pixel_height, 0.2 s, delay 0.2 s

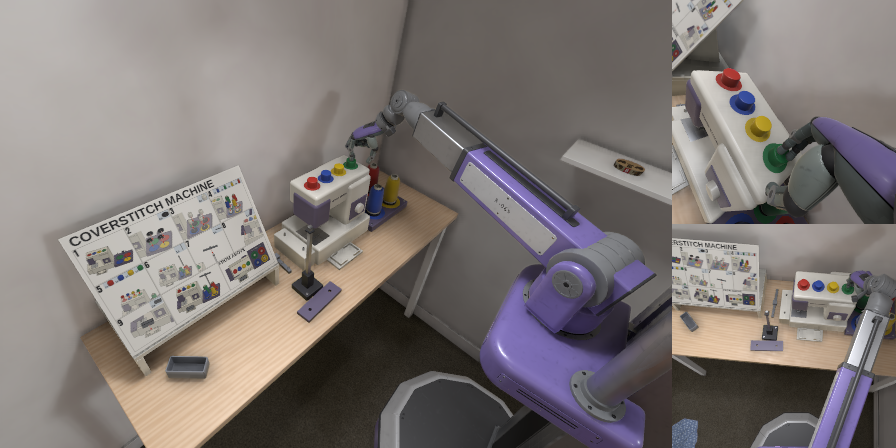R 134 616 1031, 3 100 -1, -94 4 33, 40, tips 15 20 122, 24 75 123, 6 76 122, -9 31 78, -18 32 70. Base. Camera 921, 6 66 75, 100 -8 0

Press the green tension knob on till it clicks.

R360155311499500496499t499500500i500500500m501499502r500500499l501500500 B500500500
